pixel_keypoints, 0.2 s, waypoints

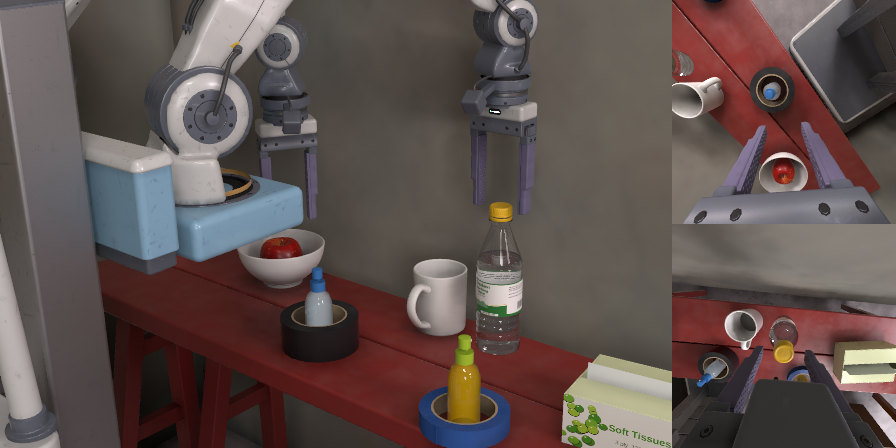R 227 -32 1312, 3 94 33, 73 20 -65, 60. L -66 -17 1384, 4 94 33, -97 12 -22, 50. Camera 1134, -4 -94 -33

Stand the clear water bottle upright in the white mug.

R665351504639470504688487504 L450361500
